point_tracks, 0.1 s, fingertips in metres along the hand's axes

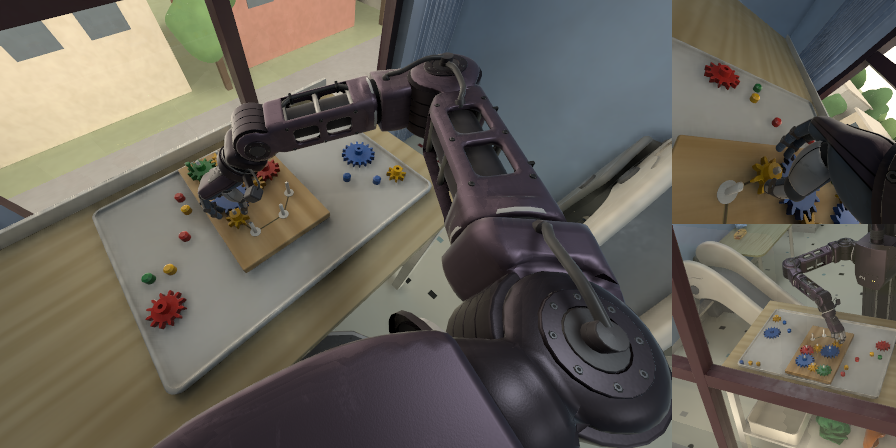R -214 -26 507, 0 51 86, -100 5 -4, 35, tips 12 14 105, 20 62 106, 5 61 105, -8 35 49, -18 35 44. Base. Camera 491, 0 -52 -86
0: (202.5, 168.5, 0.404)
1: (243.1, 209.4, 0.508)
2: (215.3, 210.8, 0.506)
3 thumb: (0.012, 0.014, 0.105)
4 index: (0.020, 0.062, 0.106)
5 middle: (0.005, 0.061, 0.105)
6 ring: (-0.008, 0.035, 0.049)
7 little: (-0.018, 0.035, 0.044)
base: (0.000, 0.000, 0.000)

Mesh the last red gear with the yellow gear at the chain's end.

0: (181.5, 182.4, 0.380)
1: (230.5, 222.0, 0.485)
2: (197.2, 224.4, 0.481)
3 thumb: (0.012, 0.011, 0.105)
4 index: (0.019, 0.067, 0.105)
5 middle: (0.005, 0.066, 0.105)
6 ring: (-0.008, 0.034, 0.054)
7 little: (-0.017, 0.033, 0.047)
